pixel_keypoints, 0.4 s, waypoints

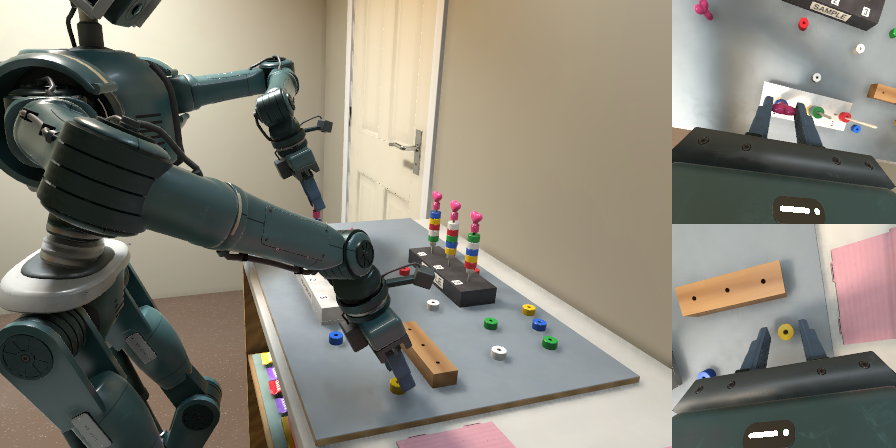R 90 211 703, 38 83 41, 30 30 -90, 40. L -41 -46 1018, 36 85 39, 30 28 -91, 30. Base. Camera 460, 2 -95 -31

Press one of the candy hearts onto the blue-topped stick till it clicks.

R533622499553700499571736499 L458388501485472493475461510 B500500500
